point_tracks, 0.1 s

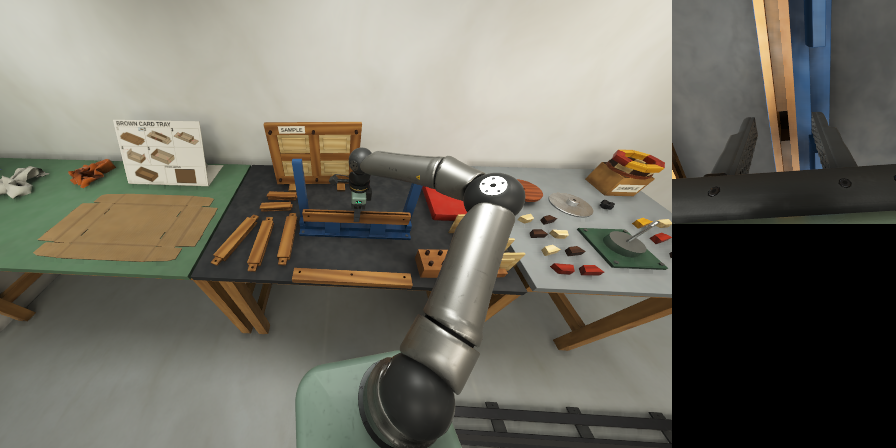R 77 -40 845, 0 68 73, 5 -73 68, 50. Base. Head -9 47. Camera 704, 0 -68 -73
0: (357.8, 187.0, 0.757)
1: (355.6, 219.1, 0.821)
2: (355.4, 206.2, 0.869)
base: (0.000, 0.000, 0.000)
head: (-0.159, 0.819)

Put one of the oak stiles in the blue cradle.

0: (357.6, 189.0, 0.763)
1: (355.4, 220.7, 0.827)
2: (355.2, 207.7, 0.875)
